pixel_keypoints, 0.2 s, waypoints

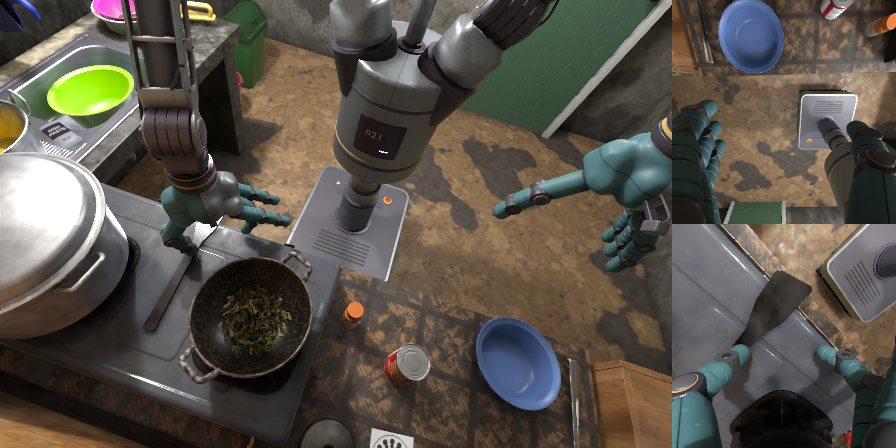R -295 33 804, -11 52 85, 87 -36 33, 110, tips 0 -71 232, 37 165 206, 0 67 234, -37 165 206. L 464 10 657, -14 52 84, -94 -34 6, 202, tips 0 120 232, 37 -117 234, 0 -117 234, -37 -117 234. Camera 877, 14 -53 -84

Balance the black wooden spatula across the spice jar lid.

R378453539365506539411481531t500502500i500500500m500500500r500500500 L772454500670479500775533499
